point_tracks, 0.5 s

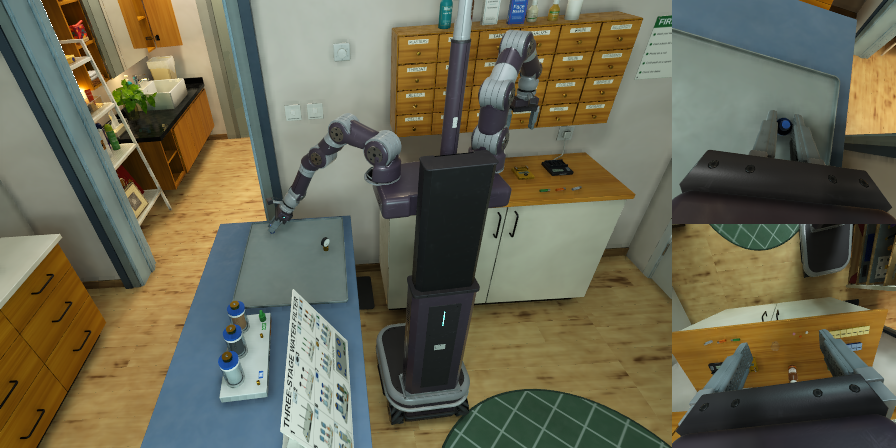R 748 -398 1629, 6 81 59, -99 11 -4, 94. L -298 17 1840, -57 70 42, -12 -58 80, 22. Base. Camera 1111, -6 -81 -59
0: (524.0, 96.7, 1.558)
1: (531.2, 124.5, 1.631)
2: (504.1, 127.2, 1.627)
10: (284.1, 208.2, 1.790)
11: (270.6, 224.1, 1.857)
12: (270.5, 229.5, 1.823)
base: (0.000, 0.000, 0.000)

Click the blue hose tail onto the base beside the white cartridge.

0: (523.9, 96.7, 1.559)
1: (531.1, 124.5, 1.631)
2: (504.0, 127.2, 1.627)
10: (287.5, 197.7, 1.734)
11: (273.4, 215.8, 1.793)
12: (273.4, 218.4, 1.777)
